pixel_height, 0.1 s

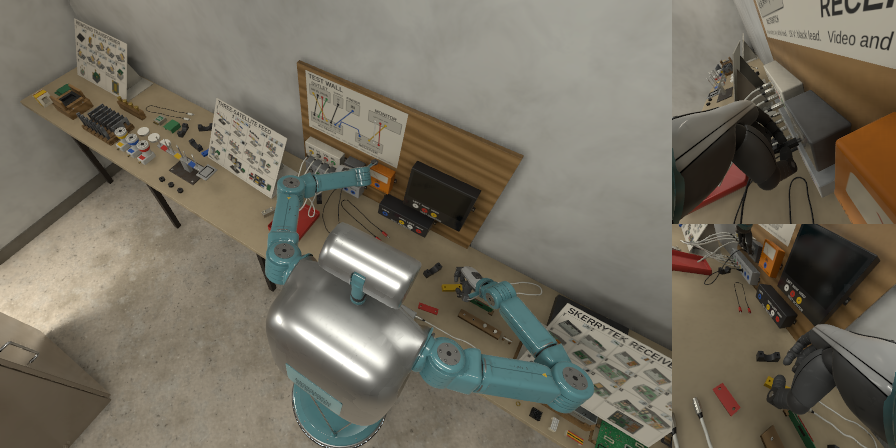R 424 1236 532, -26 97 1, 3 0 100, 10, tips 18 29 106, 18 65 108, 6 43 74. L 60 1256 1027, 21 92 33, 84 0 -54, 0, tips 17 -36 105, 19 -56 107, 6 -45 63. Base. Camera 1418, 0 84 54, 100 -1 0

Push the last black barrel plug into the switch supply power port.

R455285181500500500499t500500500i500500500m500500500 L348177162500500500501t503485492i503515491m500500500 B500500500
